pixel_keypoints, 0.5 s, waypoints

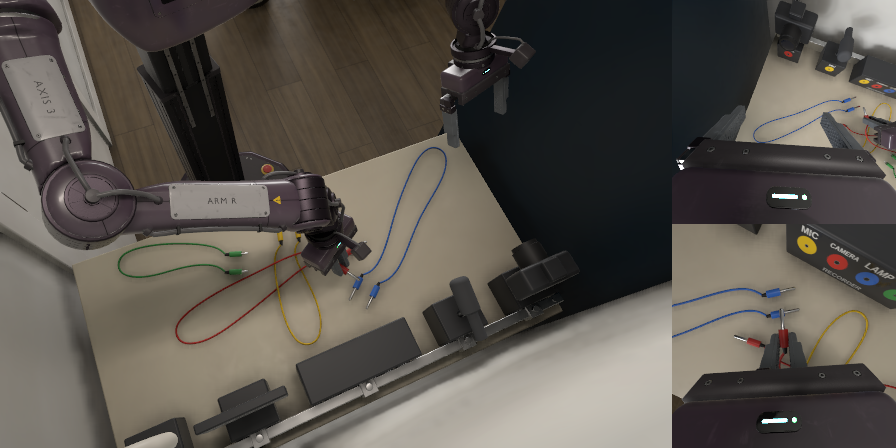R 9 85 937, 22 53 82, -55 76 -35, 13. L 252 -180 824, 25 69 68, -78 56 -29, 110. Base. Camera 975, 8 -37 -92

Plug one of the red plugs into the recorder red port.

R507565498514613488505618495 L636255500 B500500500
